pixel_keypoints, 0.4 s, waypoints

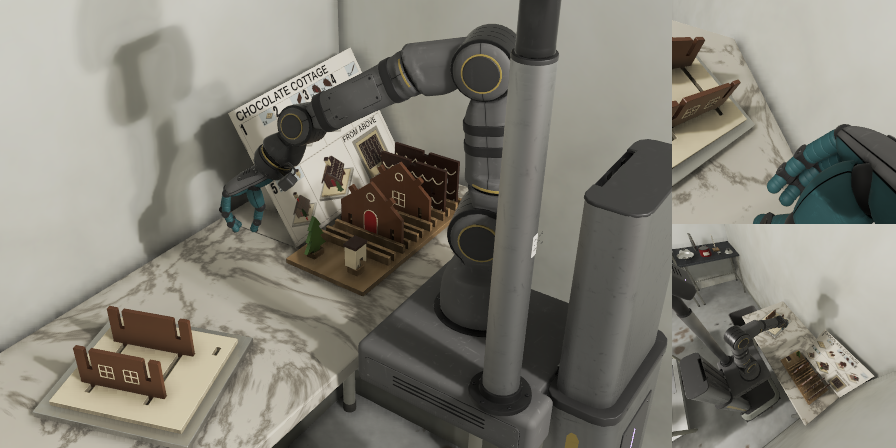R -154 2 1409, 2 86 52, -98 -8 17, 17, tips 12 24 105, 18 54 105, 3 54 105. Base. Camera 946, -3 -85 -53

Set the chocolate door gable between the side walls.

R440379535452477528436464541t500500500i500500500m500500500 B500500500
